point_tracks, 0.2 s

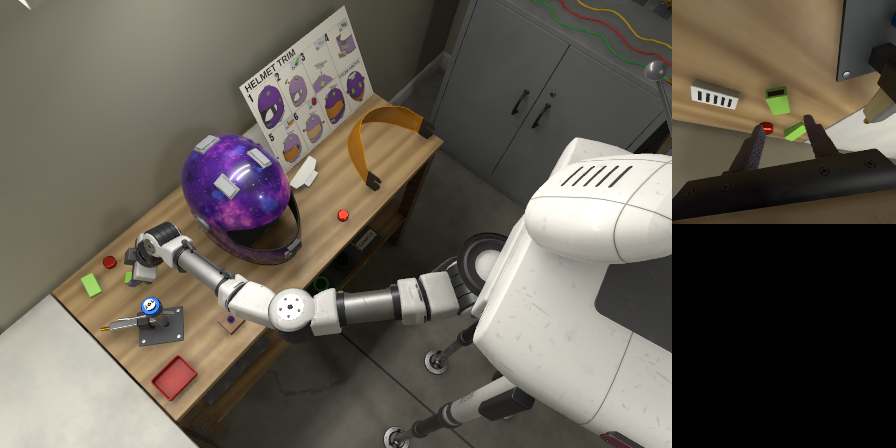R -512 120 1325, -57 38 73, 6 90 -42, 54. Base. Camera 2083, 5 -44 -89
0: (147.8, 254.4, 1.237)
1: (134.8, 256.8, 1.341)
2: (131.9, 284.3, 1.309)
base: (0.000, 0.000, 0.000)

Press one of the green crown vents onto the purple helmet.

0: (148.8, 255.2, 1.249)
1: (135.7, 257.7, 1.352)
2: (132.2, 284.8, 1.320)
